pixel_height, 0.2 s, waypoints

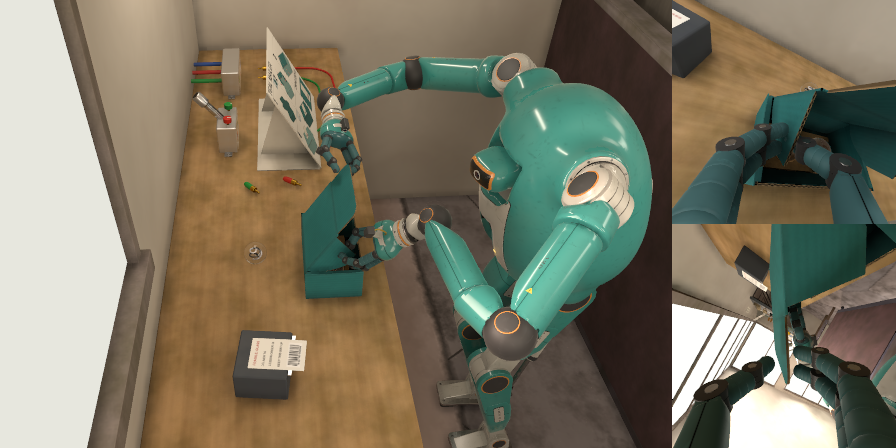R 35 891 1201, 13 23 -97, 81 54 23, 20, tips 0 -19 145, 12 18 146, -12 18 147. L 48 998 1021, -76 62 20, -10 -41 91, 0, tips 0 9 145, 12 -3 145, -12 -8 147. Base. Camera 1129, 2 66 75, 100 -2 0

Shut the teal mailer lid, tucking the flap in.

R341169238500500500491t500504500i500495500m500496500 L345256127500500498500t500469479i500506498m500530481 B500500500
